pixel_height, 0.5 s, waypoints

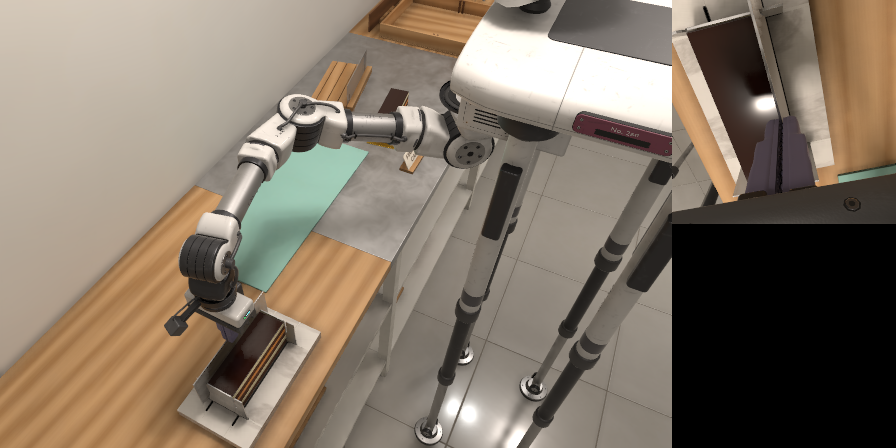R -215 848 496, -1 100 0, -88 -1 47, 2. Base. Camera 984, -2 74 67, 100 2 0

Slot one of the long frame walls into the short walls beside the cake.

R230335124501500500498 B500500500
